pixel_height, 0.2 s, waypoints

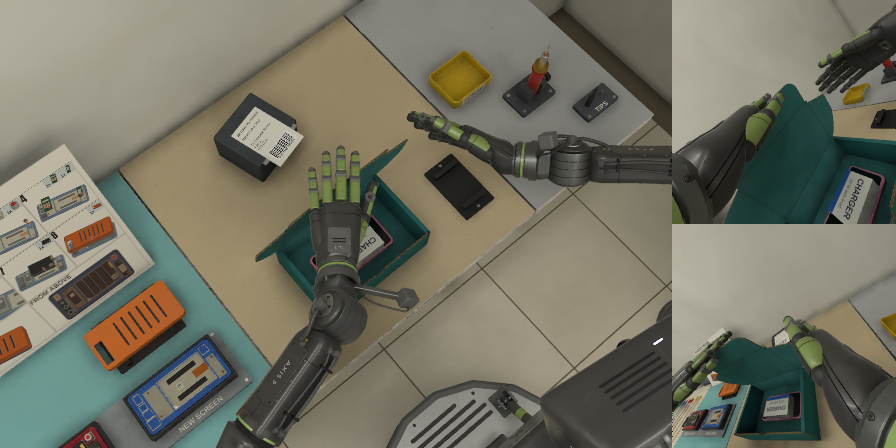R 141 1166 545, -86 26 -43, -44 2 90, 30, tips 55 104 74, 26 144 97, 4 154 102, -17 145 97, -40 123 85. L -4 1160 464, -5 83 56, -4 56 -83, 31, tips 55 -104 75, 27 -147 92, 5 -153 102, -18 -145 97, -40 -121 87. Base. Camera 1360, -1 93 36, 100 2 0

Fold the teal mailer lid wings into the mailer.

R427164200494501501499t500500500i500500500m500500500r500500500l499500500 L348228160508499509499i501501501m500500500r500500500l500498497 B500500500
